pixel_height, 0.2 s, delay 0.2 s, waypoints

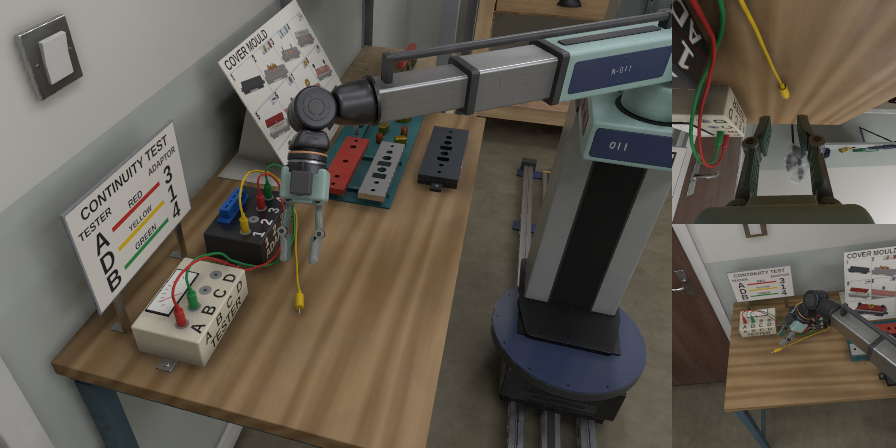R -62 578 667, -8 78 -62, 99 0 -13, 34. Base. Camera 661, 0 61 79, 100 1 0

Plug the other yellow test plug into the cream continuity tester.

R299261068500500500500
